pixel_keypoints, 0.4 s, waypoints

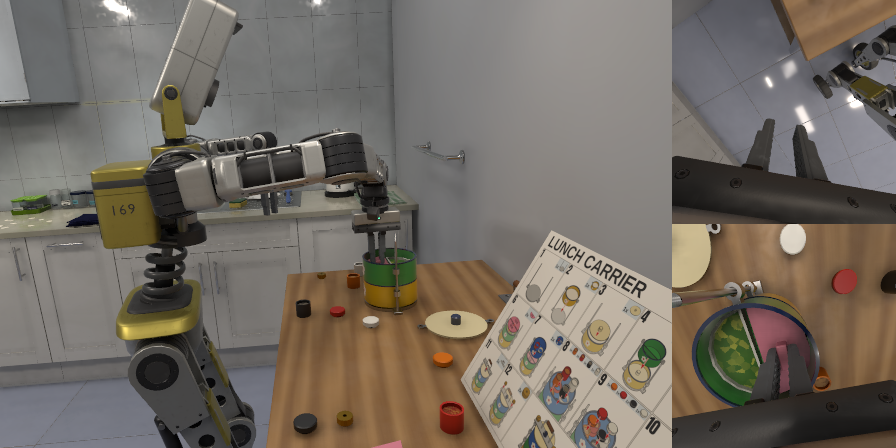R 101 84 1169, 6 97 24, -99 8 -8, 11. L -202 -42 1474, 6 97 23, -60 22 -77, 23. Base. Camera 481, -6 -97 -24

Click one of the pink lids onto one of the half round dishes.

R538488502544558502536559503 L430421500429480500439476500 B500500500
